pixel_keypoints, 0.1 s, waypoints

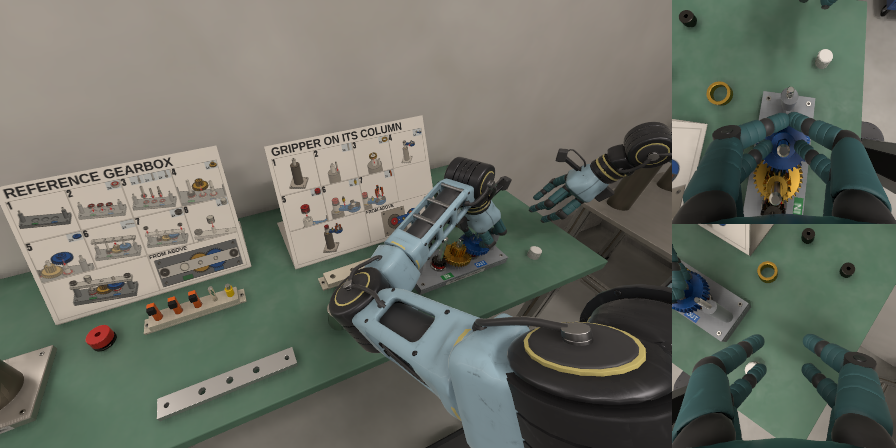R 508 -43 757, -38 48 79, 57 -55 61, 39, tips 19 -28 131, 19 28 131, -19 28 131, -19 -28 131. L 343 22 726, 46 48 75, 49 57 -66, 0, tips 19 10 126, 19 -2 124, -19 -20 130, -19 19 130. Base. Camera 588, -3 -75 -66

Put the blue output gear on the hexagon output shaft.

R755429500702483497706463503t500500500i500500500m500500501r500500500 L637473500647516500640509500t500497499i500504498m500524490r500477490 B500500500
